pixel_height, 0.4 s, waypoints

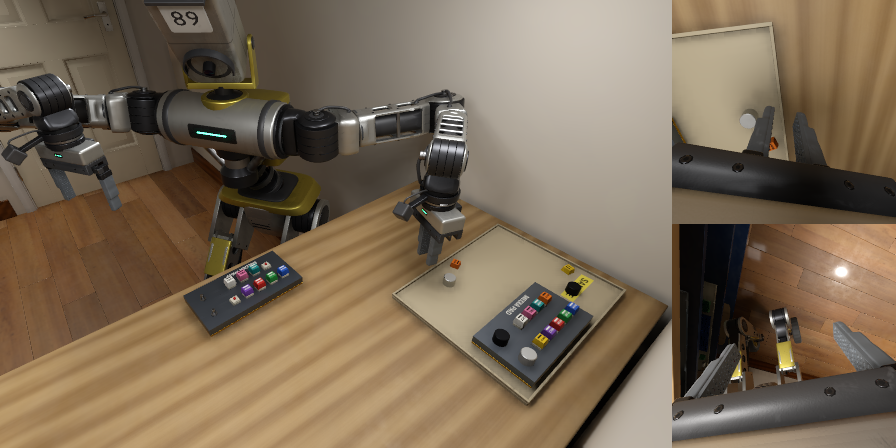R -497 425 663, 0 100 0, -95 0 32, 110. L 180 504 582, -1 100 0, -34 0 94, 24. Base. Camera 563, 0 59 80, 100 0 0

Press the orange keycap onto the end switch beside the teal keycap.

R090197138 L456248054500430499500 B500500500
